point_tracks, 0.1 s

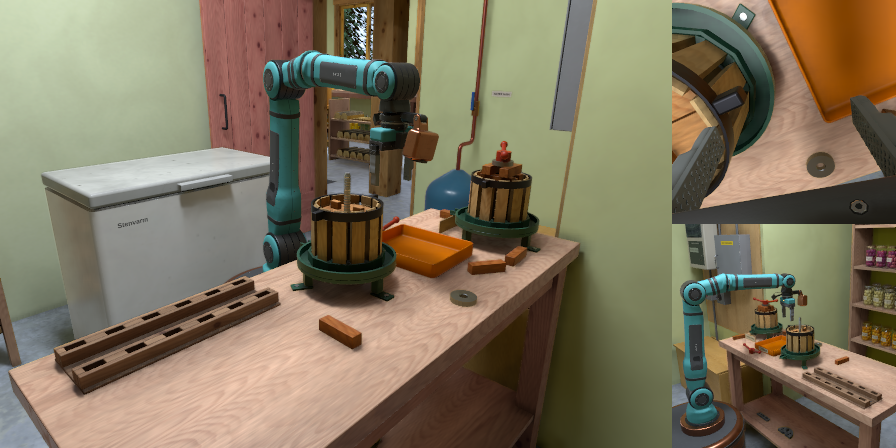R 136 -112 1149, -1 95 32, 82 -17 54, 94. Base. Camera 500, 0 -95 -32
0: (393.2, 126.9, 1.111)
1: (372.5, 179.6, 1.118)
2: (407.9, 174.1, 1.179)
base: (0.000, 0.000, 0.000)

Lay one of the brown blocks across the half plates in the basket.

0: (420.3, 141.3, 1.115)
1: (395.7, 193.9, 1.123)
2: (437.7, 187.3, 1.184)
